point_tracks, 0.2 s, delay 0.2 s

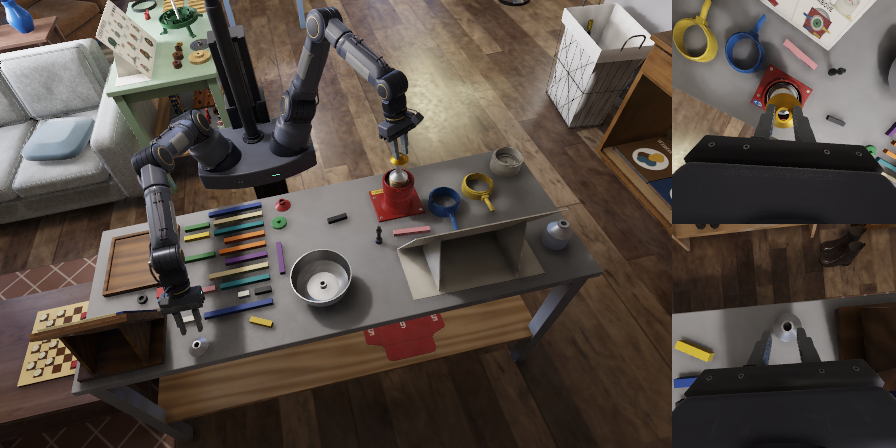R -413 298 1174, 15 91 38, -98 19 -7, 36. L 204 -225 1297, 21 73 66, -80 51 -31, 26. Base. Camera 1151, -8 -62 -78
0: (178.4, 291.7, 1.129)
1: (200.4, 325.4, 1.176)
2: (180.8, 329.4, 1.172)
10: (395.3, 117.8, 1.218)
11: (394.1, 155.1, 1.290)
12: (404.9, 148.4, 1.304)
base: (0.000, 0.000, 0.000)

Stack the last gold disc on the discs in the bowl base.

0: (179.8, 302.8, 1.136)
1: (200.3, 337.8, 1.177)
2: (181.0, 340.6, 1.176)
10: (395.3, 117.8, 1.218)
11: (397.1, 153.2, 1.293)
12: (401.9, 150.3, 1.300)
